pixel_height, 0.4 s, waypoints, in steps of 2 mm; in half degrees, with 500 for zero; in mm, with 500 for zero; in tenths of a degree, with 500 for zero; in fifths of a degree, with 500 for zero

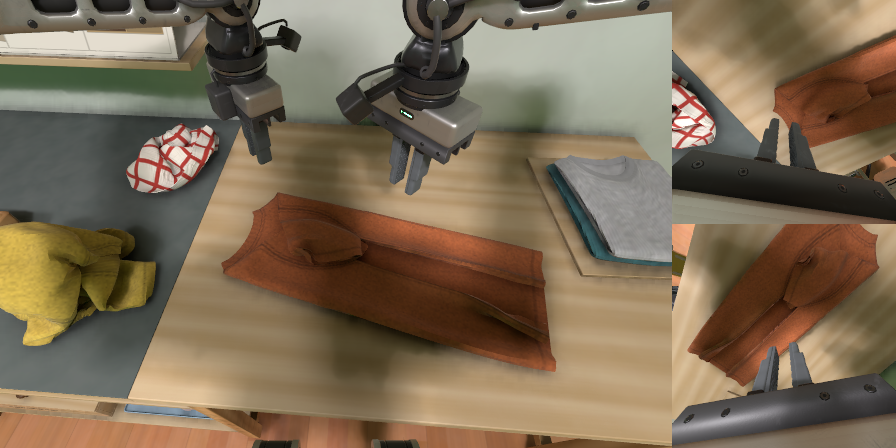R 91 300 310, 0 100 0, -66 0 75, 16. L -115 321 392, 0 100 0, 61 0 -79, 15. Base. Head 0 52. Camera 1262, 0 79 62, 100 0 0

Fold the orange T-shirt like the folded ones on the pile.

R409179481500501500500 L276148471500505500500 B500500521
